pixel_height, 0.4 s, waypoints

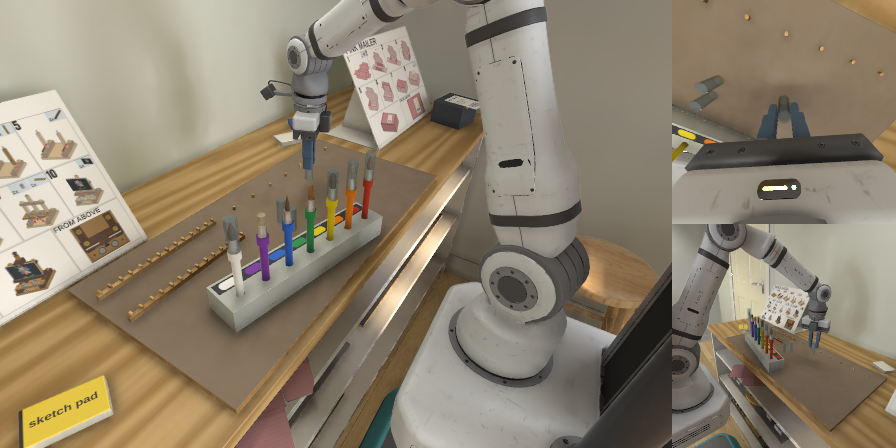R -41 405 784, 0 100 0, 13 0 99, 18. Base. Camera 502, 3 59 81, 100 -5 0

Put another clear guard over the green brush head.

R309149192500500500497 B500500500
